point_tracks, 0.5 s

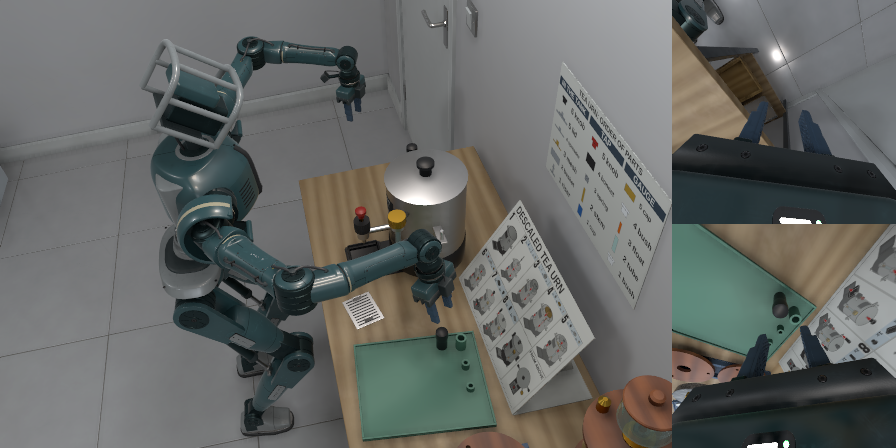R 252 206 1553, 28 76 59, 63 -61 48, 45. L 60 -370 2167, 12 69 72, 52 -66 54, 44. Base. Camera 1432, -11 -69 -71
0: (430.8, 273.7, 1.482)
1: (432.9, 318.6, 1.537)
2: (447.9, 300.5, 1.568)
10: (349.1, 81.6, 2.081)
11: (357.7, 106.4, 2.184)
12: (348.0, 117.4, 2.149)
base: (0.000, 0.000, 0.000)

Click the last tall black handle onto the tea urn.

0: (431.8, 287.7, 1.511)
1: (433.4, 331.4, 1.566)
2: (448.4, 313.4, 1.597)
10: (349.2, 81.6, 2.081)
11: (357.8, 106.4, 2.185)
12: (348.1, 117.4, 2.149)
